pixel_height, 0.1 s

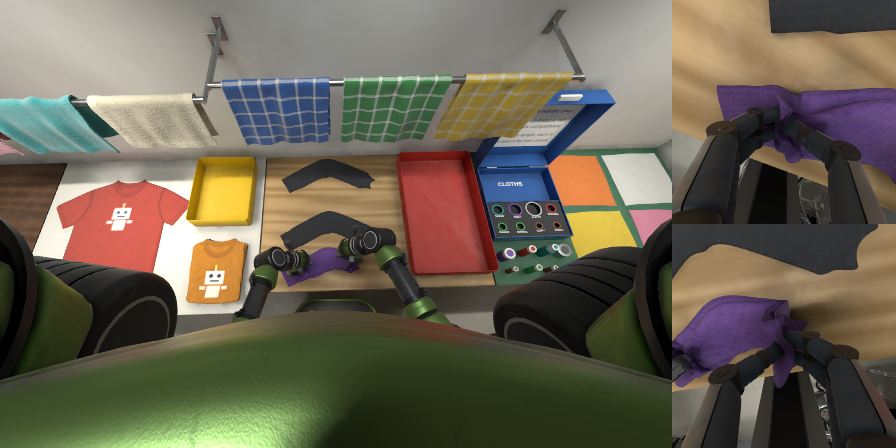R 52 939 235, 0 100 0, 100 0 -8, 0, tips 0 -7 142, 12 9 145, -12 9 145. L -134 998 207, -3 100 -1, 92 3 39, 0, tips 0 7 141, 12 -11 145, -12 -11 145. Base. Head 0 69. Camera 1016, 0 93 36, 100 0 0

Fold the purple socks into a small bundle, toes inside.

R349257077500499501501t500512494i500490496m500489496 L300268014500500500499t500490496i500511496m500510496 B500500500 E501499
